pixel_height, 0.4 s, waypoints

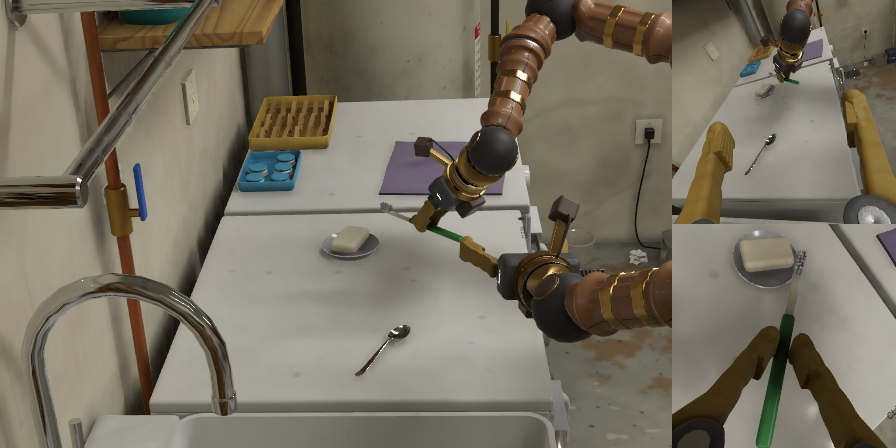R 102 759 1593, -44 74 51, 75 -1 66, 11. L 180 610 1181, -11 17 98, 99 10 10, 100. Camera 849, -3 43 90, 100 6 0

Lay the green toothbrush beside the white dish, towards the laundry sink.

R373231086499438501489 L513248239500500500500
